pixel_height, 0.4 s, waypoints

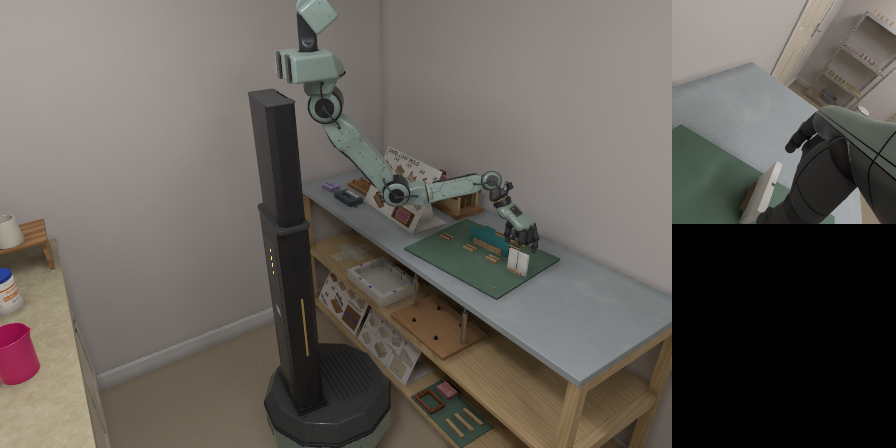R 632 946 1574, 9 99 5, 60 -1 -80, 60, tips 19 2 149, 19 110 150, 8 53 89, -14 48 79. Base. Camera 1080, -2 47 88, 100 5 0

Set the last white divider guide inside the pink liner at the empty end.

R518250102500500500501t500500500i500500500m500500500r500500499 B500500500
